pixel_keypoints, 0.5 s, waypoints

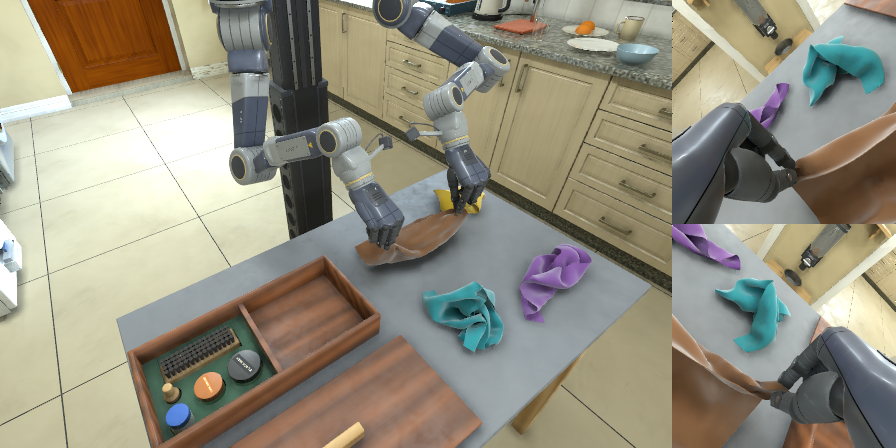R 101 40 782, 5 78 62, 64 45 -62, 0, tips 14 41 125, 17 52 126, 6 45 63, -10 42 56, -22 41 51. L 284 -40 866, 5 79 62, -46 -53 71, 0, tips 12 -40 125, 16 -53 126, 6 -45 63, -10 -43 56, -22 -42 51. Base. Camera 654, -3 -76 -65

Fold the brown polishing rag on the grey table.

R561490488553552493561560493t503520492i503482492m500499500r500500500l501500500 L642433489627495493633502494t504480493i504520492m500501501r500500500l501500500 B500500500
